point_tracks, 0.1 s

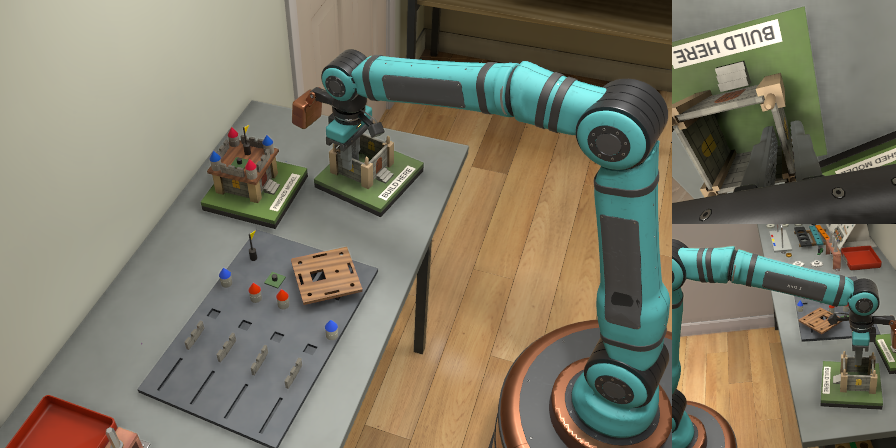R 32 -140 1732, 4 71 71, -58 59 -56, 16. Camera 1214, -4 -70 -71
0: (348.1, 116.0, 1.647)
1: (354.3, 155.1, 1.742)
2: (345.0, 164.1, 1.722)

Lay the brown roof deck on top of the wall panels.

0: (347.7, 105.9, 1.625)
1: (354.0, 146.1, 1.720)
2: (344.6, 155.2, 1.699)
